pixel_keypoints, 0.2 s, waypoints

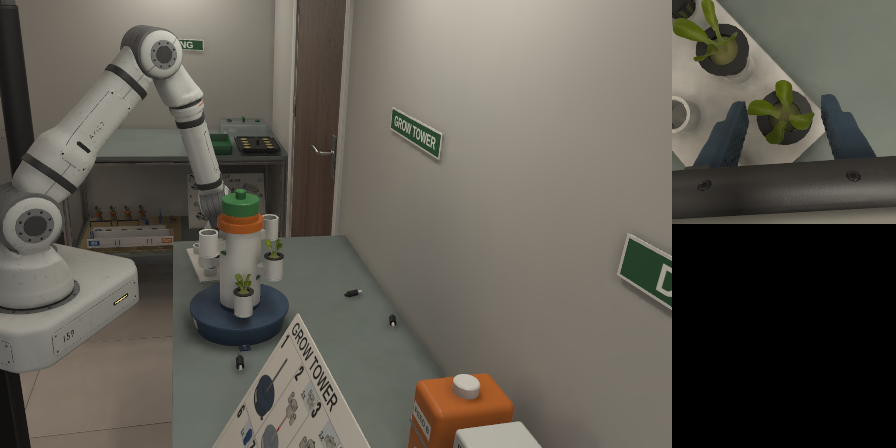R -264 76 1569, 10 59 80, 96 15 -23, 57. Base. Camera 1509, 6 -93 -36

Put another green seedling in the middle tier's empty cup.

R390502500393538498411543502
